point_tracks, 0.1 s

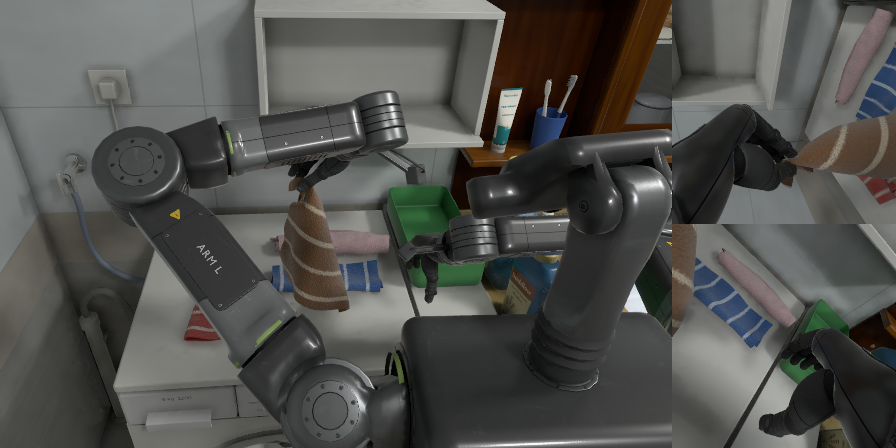R 165 108 988, -5 77 64, -24 -63 74, 75, tips 15 2 124, 21 92 125, 4 92 125, -13 92 121, -28 94 107. L -51 -72 854, -65 58 48, -9 58 -81, 0, tips 13 -36 125, 22 -51 126, 4 -50 126, -12 -47 122, -28 -49 110. Base. Camera 786, 3 -82 -58
0: (429.9, 232.0, 0.911)
1: (428.4, 296.2, 0.953)
2: (410.6, 261.6, 1.023)
3: (0.015, 0.002, 0.124)
4: (0.021, 0.092, 0.125)
5: (0.004, 0.092, 0.125)
6: (-0.013, 0.092, 0.121)
7: (-0.028, 0.094, 0.107)
10: (352.7, 133.0, 0.795)
11: (304.3, 183.4, 0.845)
12: (305.9, 177.4, 0.862)
13: (0.013, -0.036, 0.125)
14: (0.022, -0.051, 0.126)
15: (0.004, -0.050, 0.126)
16: (-0.012, -0.047, 0.122)
17: (-0.028, -0.049, 0.110)
base: (0.000, 0.000, 0.000)

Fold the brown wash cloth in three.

0: (429.9, 232.0, 0.911)
1: (428.5, 296.3, 0.952)
2: (410.6, 261.4, 1.023)
3: (0.014, 0.001, 0.124)
10: (354.7, 136.7, 0.799)
11: (301.8, 183.0, 0.845)
12: (303.4, 177.1, 0.861)
13: (0.018, -0.066, 0.113)
14: (0.019, -0.035, 0.119)
15: (0.005, -0.041, 0.121)
